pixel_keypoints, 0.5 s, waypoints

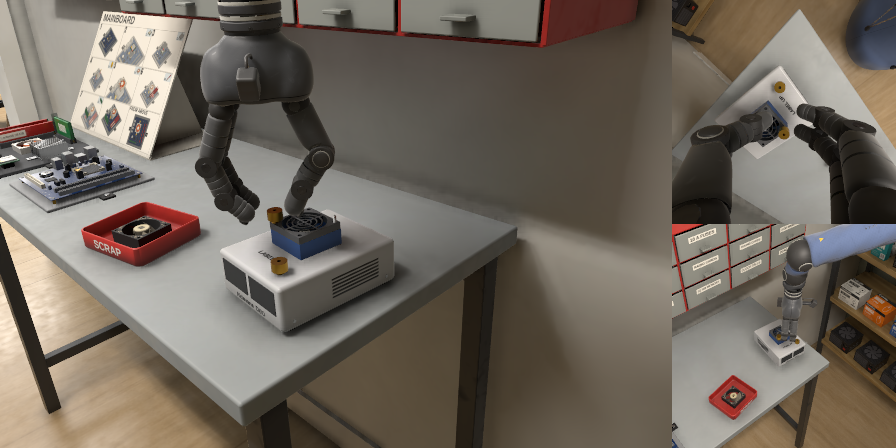R -72 -28 634, 5 90 44, -100 3 5, 29, tips 0 -27 177, 15 26 178, -15 25 178. Base. Camera 1140, -5 -90 -43

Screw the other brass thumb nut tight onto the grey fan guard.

R421301479447457507419478452t500500500i500500500m500500500 B500500500
